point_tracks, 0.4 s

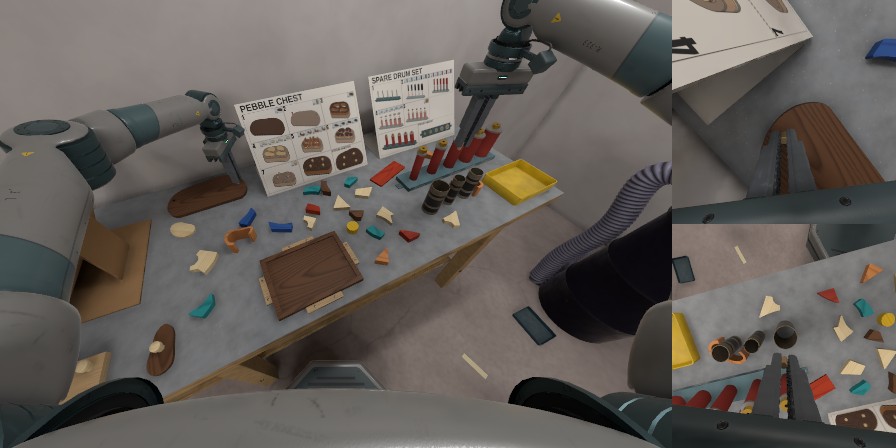R 327 -214 576, 0 62 79, -100 5 -4, 8. L -367 -168 823, 0 61 79, -7 79 -61, 9. Base. Head 0 52. Camera 580, 0 -62 -79
0: (487.1, 88.8, 0.481)
1: (467.6, 139.4, 0.576)
2: (456.8, 139.8, 0.575)
10: (222.2, 148.7, 0.728)
11: (233.9, 179.9, 0.814)
12: (236.6, 174.7, 0.832)
base: (0.000, 0.000, 0.000)
head: (0.000, 0.902)

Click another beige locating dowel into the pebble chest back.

0: (487.0, 88.9, 0.482)
1: (465.9, 139.5, 0.577)
2: (458.3, 139.8, 0.576)
10: (223.5, 151.6, 0.736)
11: (235.4, 181.4, 0.825)
12: (237.2, 177.8, 0.837)
